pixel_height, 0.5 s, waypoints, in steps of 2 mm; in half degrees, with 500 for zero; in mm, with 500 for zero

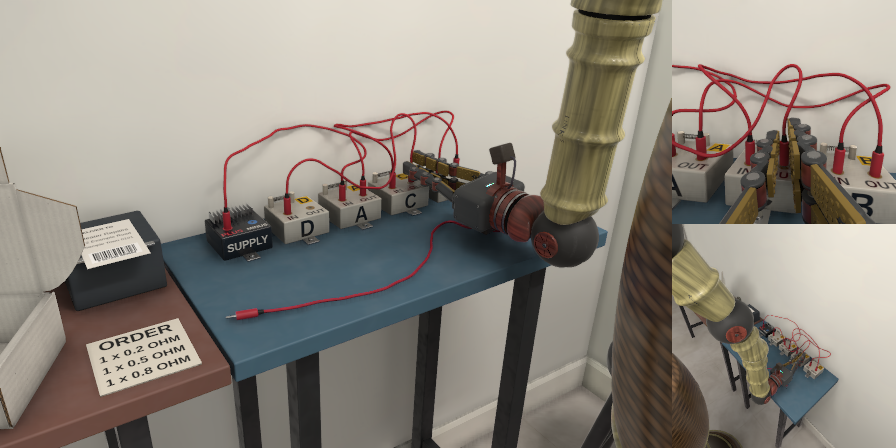R 128 351 923, -59 -4 80, 80 -9 59, 9. Camera 1179, 0 44 90, 100 1 0

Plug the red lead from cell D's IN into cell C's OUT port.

R416168413499500500491
